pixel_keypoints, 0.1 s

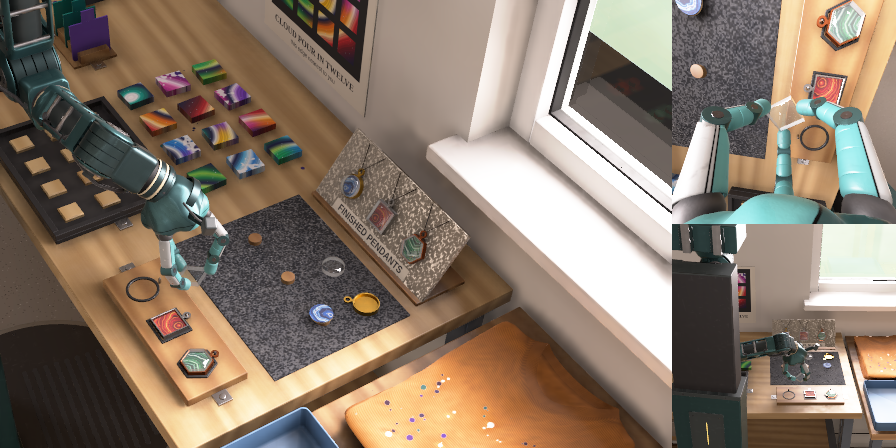R -218 69 1682, 15 81 56, -97 23 -8, 38, tips 0 -27 152, 22 13 152, -26 15 153. Base. Camera 1300, 7 -72 -69

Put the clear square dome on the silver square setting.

R330517476352615477324608485t500507497i494497498m510493496 B500500500
